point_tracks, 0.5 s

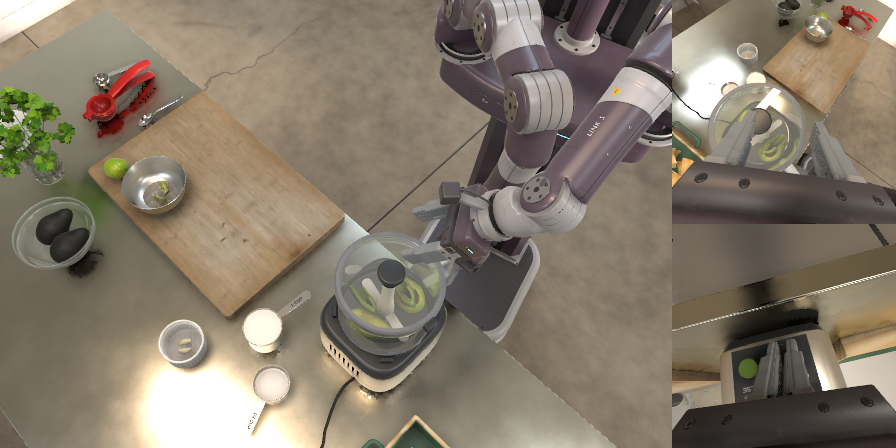R 205 129 1225, -48 81 33, 70 58 -42, 9. L 126 16 912, -65 19 74, 29 -83 47, 66. Base. Camera 1189, -1 -49 -87
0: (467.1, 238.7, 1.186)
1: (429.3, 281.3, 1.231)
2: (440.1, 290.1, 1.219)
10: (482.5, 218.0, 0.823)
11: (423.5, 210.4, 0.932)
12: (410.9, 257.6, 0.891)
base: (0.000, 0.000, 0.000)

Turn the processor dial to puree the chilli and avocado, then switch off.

0: (455.4, 232.6, 1.200)
1: (429.1, 283.6, 1.233)
2: (438.6, 289.3, 1.215)
10: (482.5, 218.2, 0.823)
11: (423.6, 210.6, 0.932)
12: (411.0, 257.8, 0.891)
